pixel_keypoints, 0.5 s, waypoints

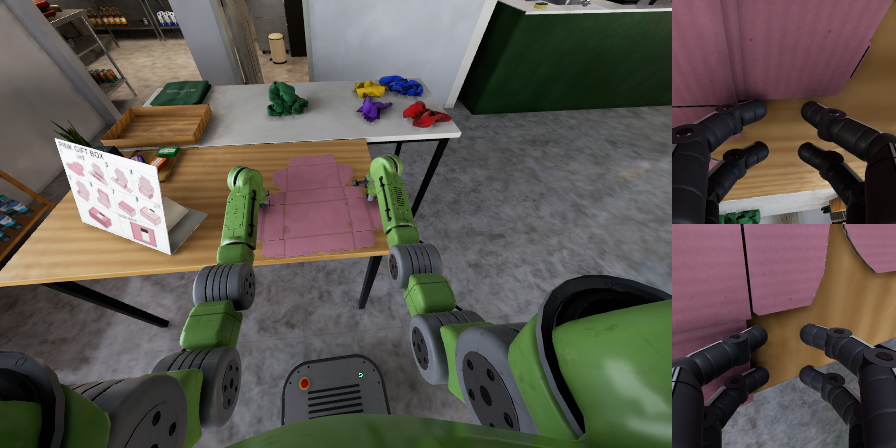R 145 -138 919, -2 10 99, -11 -99 10, 23, tips 18 -19 147, 18 20 147, -18 20 147, -18 -20 147. L -316 -90 878, -24 12 96, -96 9 -25, 25, tips 18 20 147, 18 -21 148, -18 -20 146, -18 20 147. Base. Camera 1480, 0 -60 -80

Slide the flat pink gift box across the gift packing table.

R540438506535460504533441506t501488502i500500500m500500500r500500499 L416456509412468505427467509t500501500i500493501m500500500r500500500 B421529480
